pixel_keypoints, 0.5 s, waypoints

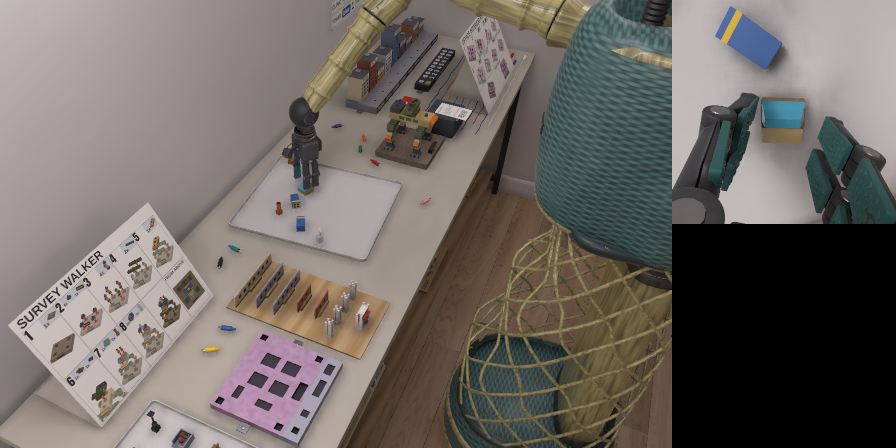R -93 -146 1889, 0 75 66, -48 -58 66, 53. Base. Camera 1188, 1 -75 -66

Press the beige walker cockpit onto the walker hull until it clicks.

R467384500476440502461424499 B500500500
